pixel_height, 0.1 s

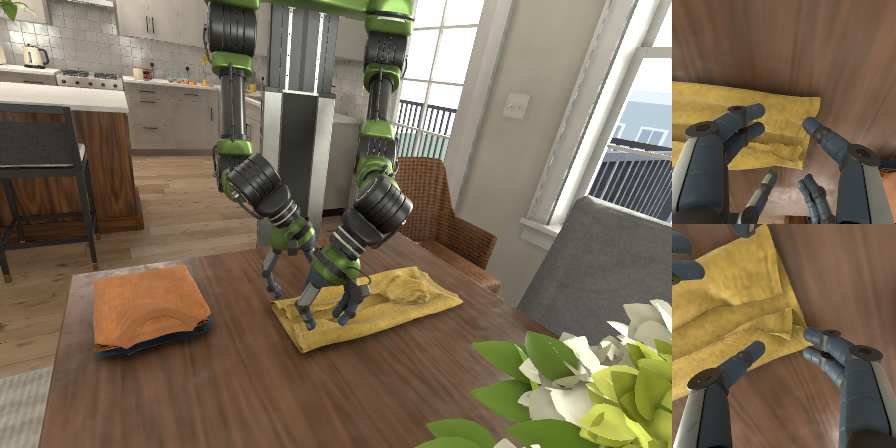R -43 408 596, 8 99 -13, -97 5 -22, 42, tips 0 -30 146, 12 29 147, -12 29 146. L 30 406 506, -3 100 6, -87 0 -50, 41, tips 0 30 146, 12 -29 146, -12 -29 147. Base. Camera 465, 5 39 92, 99 -12 0

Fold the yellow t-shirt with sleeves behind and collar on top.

R292288053502501501501t500500500i500500501m500500500 L321319055501500501501t500501500i500500500m500500500
